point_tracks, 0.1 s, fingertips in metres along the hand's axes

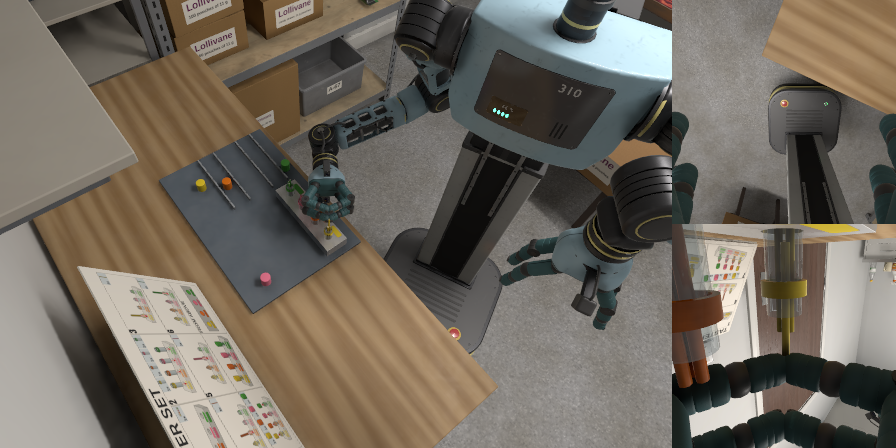R -15 -8 1007, 7 85 -52, 100 -4 6, 0, tips 19 -4 108, 19 6 109, -19 5 108, -19 -5 109. L 310 92 658, -4 53 85, -88 -42 22, 112, tips 19 66 131, 19 -66 131, -19 -66 131, -19 66 131. Base. Camera 965, 4 -53 -85
0: (325.0, 174.8, 1.070)
1: (323.4, 219.4, 1.006)
2: (332.7, 219.1, 1.008)
3 thumb: (0.019, -0.004, 0.108)
4 index: (0.019, 0.006, 0.109)
5 middle: (-0.019, 0.005, 0.108)
6 ring: (-0.019, -0.005, 0.109)
10: (600.1, 246.9, 0.556)
11: (510.6, 267.5, 0.673)
12: (602.9, 309.9, 0.643)
13 thumb: (0.019, 0.066, 0.131)
14 index: (0.019, -0.066, 0.131)
15 middle: (-0.019, -0.066, 0.131)
16 ring: (-0.019, 0.066, 0.131)
base: (0.000, 0.000, 0.000)

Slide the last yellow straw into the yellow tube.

0: (324.8, 175.3, 1.072)
1: (323.1, 220.0, 1.008)
2: (332.4, 219.6, 1.010)
3 thumb: (0.019, 0.006, 0.100)
4 index: (0.019, -0.010, 0.093)
5 middle: (-0.019, -0.010, 0.095)
6 ring: (-0.019, 0.010, 0.095)
